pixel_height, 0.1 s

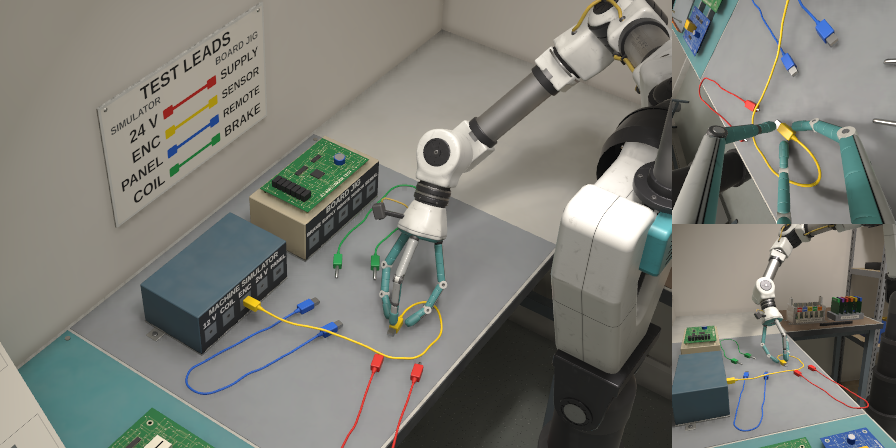R 121 1385 1324, -25 82 -52, 36 57 73, 28, tips 0 -20 199, 18 10 199, -18 10 200. Base. Camera 1407, 1 66 75, 100 -1 0

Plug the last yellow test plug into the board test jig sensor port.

R397318016501499500492t500505500i497498500m505497499 B500500500
